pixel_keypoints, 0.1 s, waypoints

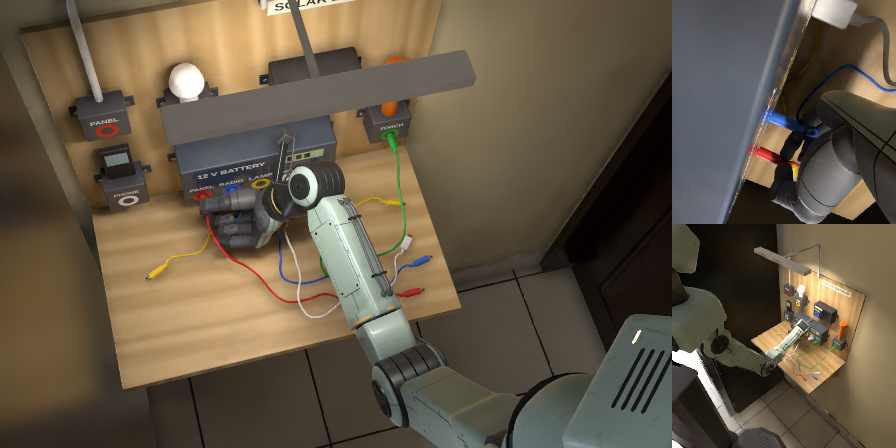R -233 -14 1554, -98 6 18, 18 42 89, 0, tips 22 42 129, 25 66 131, 8 53 90, -13 49 79. Base. Camera 2405, 7 -43 -90

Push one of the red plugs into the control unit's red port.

R432479500364481499369490502t501500500i500497500m499500500r500500500 B500500500
